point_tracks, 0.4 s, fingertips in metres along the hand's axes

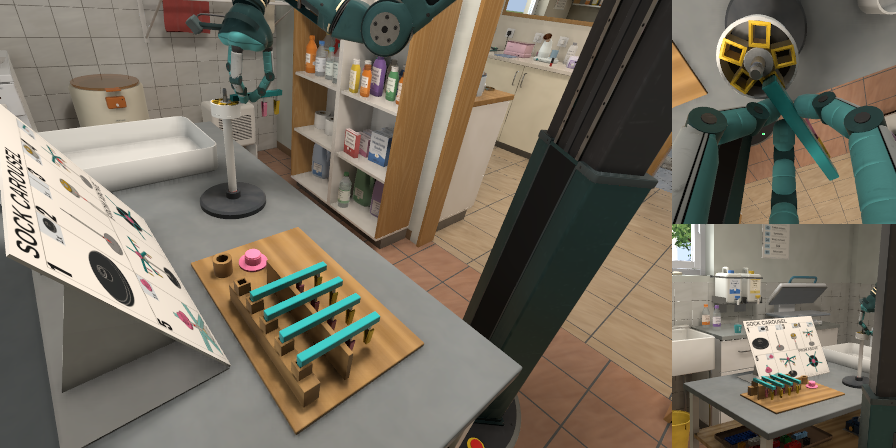R -184 -266 738, -14 79 59, 23 -56 80, 11, tips 0 -12 151, 16 9 153, -10 6 151. Base. Camera 449, 9 -83 -56
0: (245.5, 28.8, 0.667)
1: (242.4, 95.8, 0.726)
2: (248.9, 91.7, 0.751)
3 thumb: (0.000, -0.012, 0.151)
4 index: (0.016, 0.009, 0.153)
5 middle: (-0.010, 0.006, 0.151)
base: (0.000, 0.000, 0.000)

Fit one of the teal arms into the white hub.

0: (246.4, 29.0, 0.676)
1: (242.7, 94.7, 0.735)
2: (245.6, 92.2, 0.751)
3 thumb: (0.000, -0.008, 0.150)
4 index: (0.005, 0.004, 0.148)
5 middle: (-0.004, 0.002, 0.148)
